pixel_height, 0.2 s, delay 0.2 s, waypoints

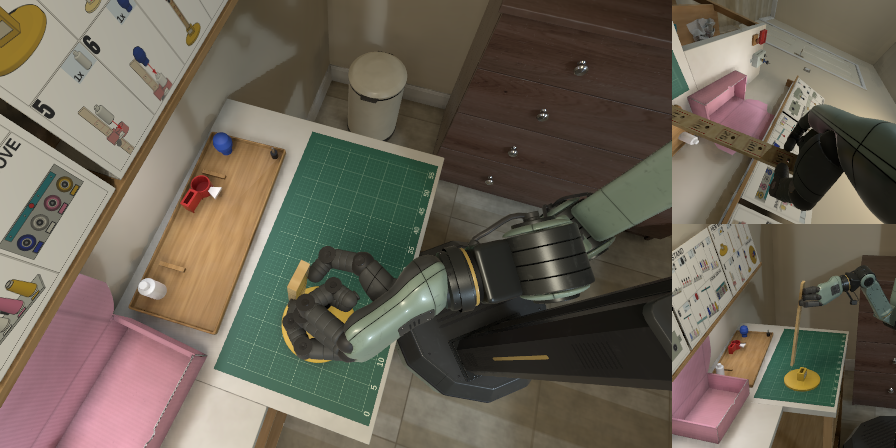R -51 426 85, -87 24 44, -46 -3 -89, 12, tips 23 35 129, 23 78 131, 8 54 76, -14 52 67. Base. Camera 810, -1 94 35, 100 1 0

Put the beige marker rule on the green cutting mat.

R298287372500498499488t501510496i501490496m500499501r500499500 B500500500
